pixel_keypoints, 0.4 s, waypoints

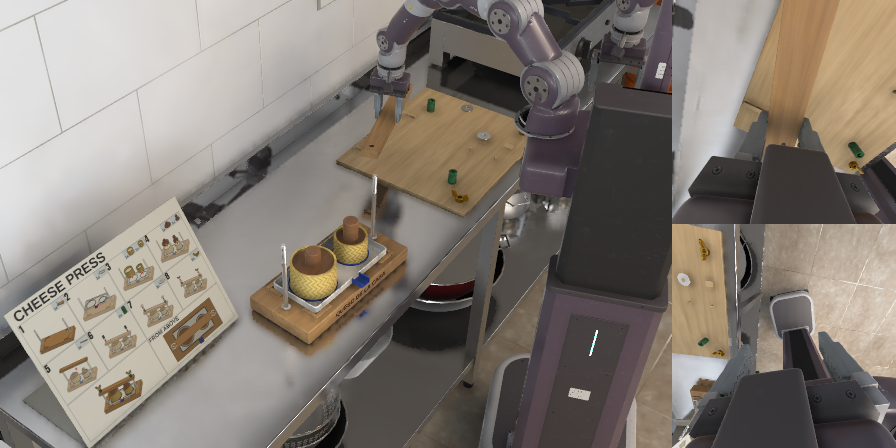R 653 -321 2042, 0 77 64, 96 17 -21, 94. L 137 -287 2285, -1 76 65, 95 21 -24, 44. Base. Camera 1361, 0 -77 -64

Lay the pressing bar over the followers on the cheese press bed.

R786226500 L557282451565344456544345448 B500500500
